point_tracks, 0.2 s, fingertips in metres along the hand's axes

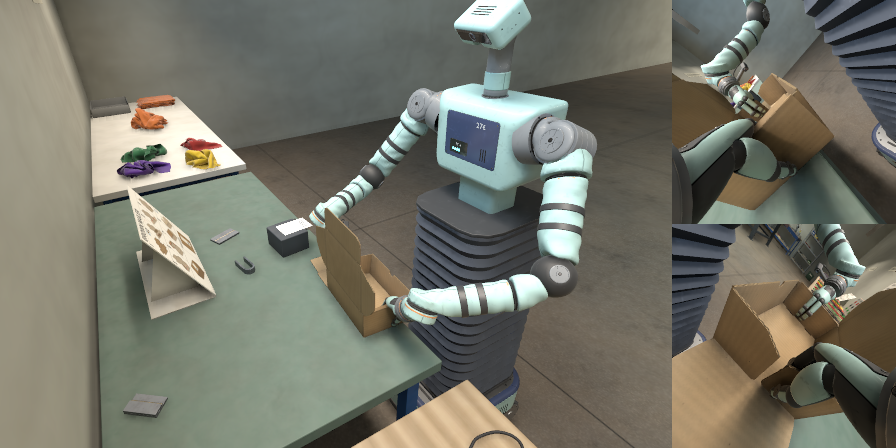R 22 169 1251, 4 87 50, 43 44 -79, 0, tips 13 34 104, 18 44 105, 3 44 105. L 157 268 1078, -4 78 62, 47 56 -68, 5, tips 10 -34 105, 18 -51 106, 3 -53 105. Base. Camera 1576, -4 -87 -50
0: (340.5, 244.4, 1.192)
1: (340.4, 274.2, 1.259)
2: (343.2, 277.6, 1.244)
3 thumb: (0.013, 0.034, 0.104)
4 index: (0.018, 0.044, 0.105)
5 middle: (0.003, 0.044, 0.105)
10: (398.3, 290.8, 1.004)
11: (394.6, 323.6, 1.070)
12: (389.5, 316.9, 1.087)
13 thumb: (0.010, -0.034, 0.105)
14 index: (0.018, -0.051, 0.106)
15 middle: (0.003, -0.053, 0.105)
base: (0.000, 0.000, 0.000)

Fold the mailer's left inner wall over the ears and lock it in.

0: (340.1, 244.9, 1.192)
1: (340.1, 274.7, 1.260)
2: (342.9, 278.1, 1.244)
3 thumb: (0.015, 0.060, 0.091)
4 index: (0.016, 0.026, 0.095)
5 middle: (0.004, 0.035, 0.100)
10: (398.8, 293.4, 1.006)
11: (394.4, 324.8, 1.075)
12: (390.3, 319.4, 1.089)
13 thumb: (0.013, -0.044, 0.102)
14 index: (0.017, -0.044, 0.104)
15 middle: (0.003, -0.051, 0.104)
